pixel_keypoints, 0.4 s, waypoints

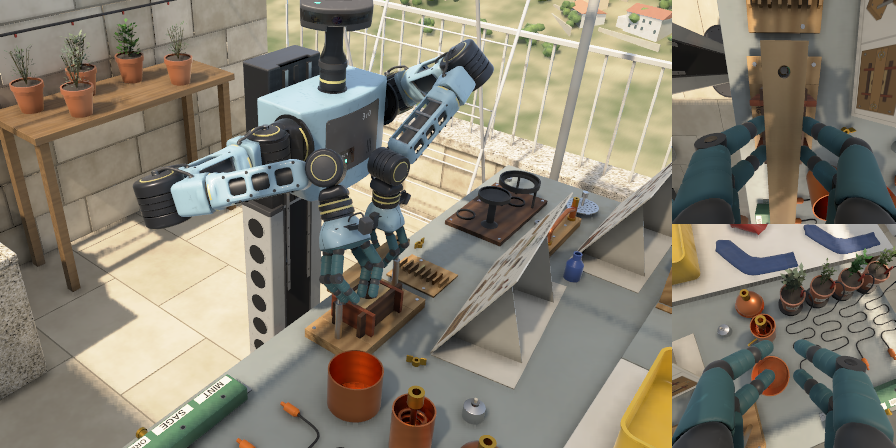R 37 118 1133, 24 97 3, -84 23 -50, 21, tips 18 -18 131, 19 18 131, -19 18 131, -19 -18 131. L 102 68 1480, -3 85 52, 78 35 -52, 29, tips 18 22 130, 19 -23 131, -19 -23 131, -19 22 131. Base. Camera 1008, 3 -85 -53

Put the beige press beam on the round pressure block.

R504500500531596501510607499t500500500i500500500m500500500r500500500 L547486507549559509537549504t500479492i500536481m500537480r500465482 B500500500
